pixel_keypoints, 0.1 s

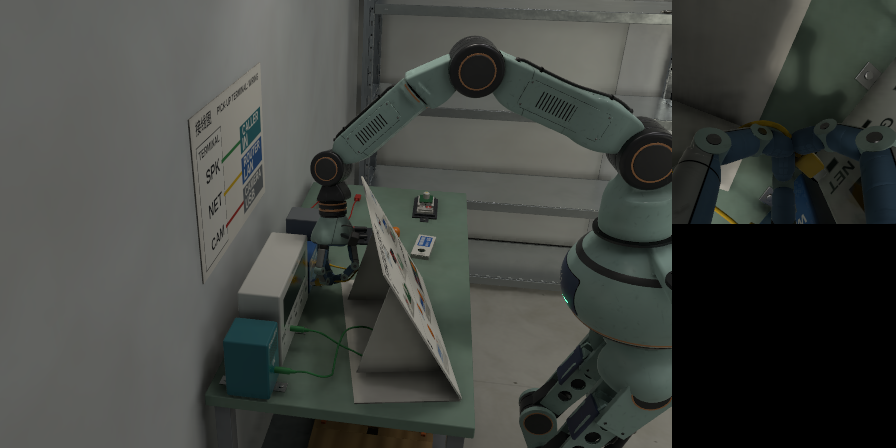R -3 128 1408, 2 98 20, -100 2 4, 0, tips 0 0 132, 9 9 133, -8 4 132. Base. Camera 797, 1 -90 -44

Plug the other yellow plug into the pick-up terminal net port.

R498515502502595503493595502t500509493i487488489m509495491 B500500500
